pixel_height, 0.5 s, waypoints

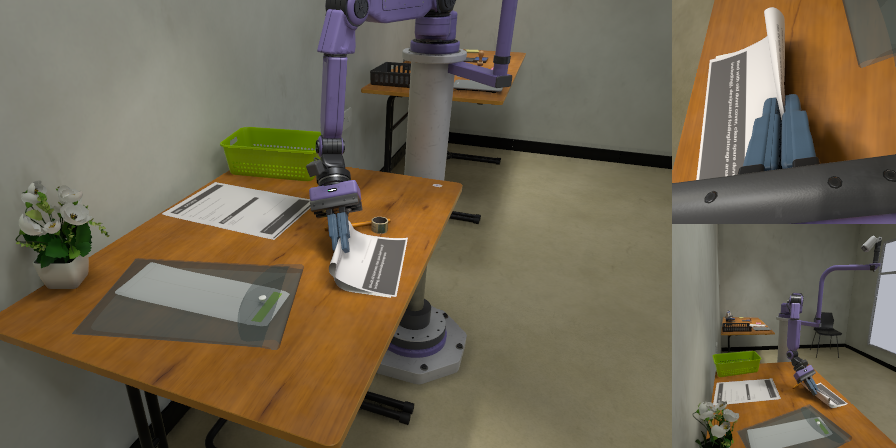R 7 491 856, 10 67 -73, -97 23 9, 6. Camera 526, 0 46 89, 100 0 0

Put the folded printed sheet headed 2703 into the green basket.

R334237052502500518547
